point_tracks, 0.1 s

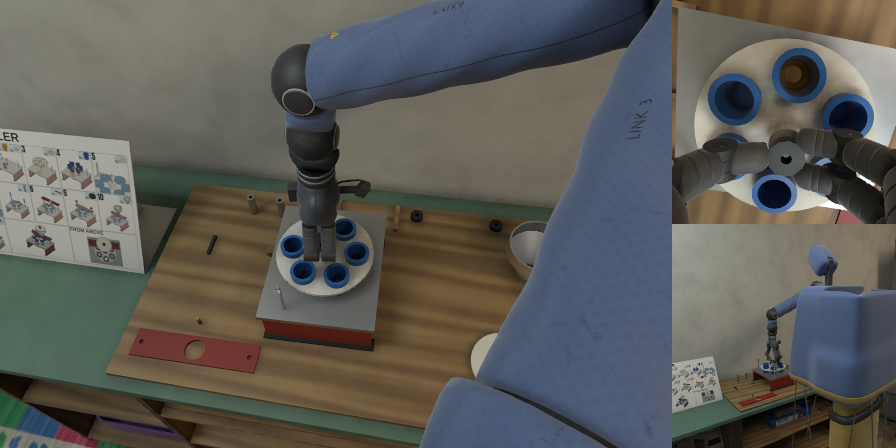R -23 32 900, 4 61 79, -3 79 -61, 18, tips 0 -22 158, 15 19 160, -15 19 160. Camera 907, -4 -61 -79
0: (318.2, 198.3, 0.805)
1: (323.0, 231.6, 0.912)
2: (322.0, 248.3, 0.889)
3: (0.000, -0.022, 0.158)
4: (0.015, 0.019, 0.160)
5: (-0.015, 0.019, 0.160)

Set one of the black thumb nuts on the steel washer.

0: (318.8, 199.3, 0.807)
1: (323.3, 235.6, 0.909)
2: (322.7, 245.6, 0.896)
3: (0.000, -0.018, 0.157)
4: (0.015, 0.015, 0.159)
5: (-0.015, 0.015, 0.158)
